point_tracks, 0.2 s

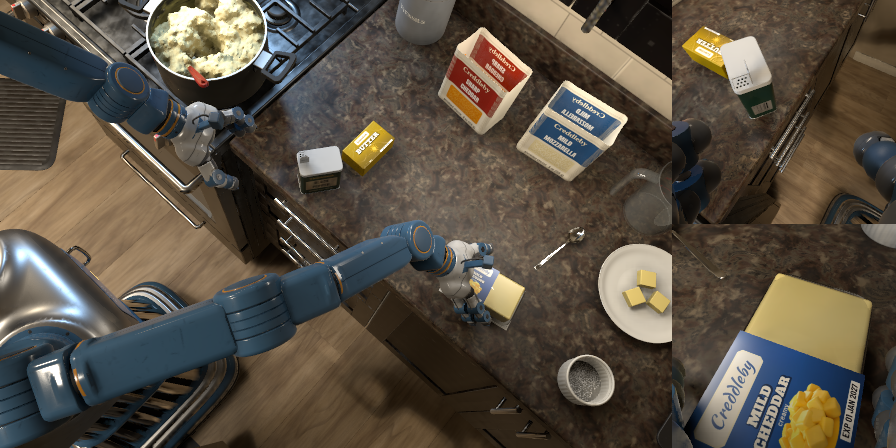R 280 113 1084, 73 38 57, -22 92 -33, 115, tips 0 -72 115, 15 70 117, -15 70 118. L -179 -125 985, 69 33 64, -14 93 -33, 84, tips 0 54 116, 15 -53 117, -15 -53 117. Camera 1078, 5 -33 -94
0: (441.1, 260.6, 1.015)
1: (484.0, 249.1, 1.106)
2: (474.9, 315.4, 1.062)
3: (0.000, -0.072, 0.115)
4: (0.015, 0.070, 0.117)
5: (-0.015, 0.070, 0.118)
10: (173.8, 121.5, 0.908)
11: (227.3, 179.1, 0.968)
12: (239.4, 126.3, 1.002)
13: (0.000, 0.054, 0.116)
14: (0.015, -0.053, 0.117)
15: (-0.015, -0.053, 0.117)

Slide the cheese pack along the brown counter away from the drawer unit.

0: (441.1, 260.2, 1.016)
1: (484.0, 248.7, 1.107)
2: (475.0, 315.0, 1.062)
5: (-0.015, 0.070, 0.117)
10: (201.8, 127.1, 0.921)
11: (258.7, 176.8, 0.985)
12: (260.0, 123.5, 1.020)
13: (0.000, 0.055, 0.116)
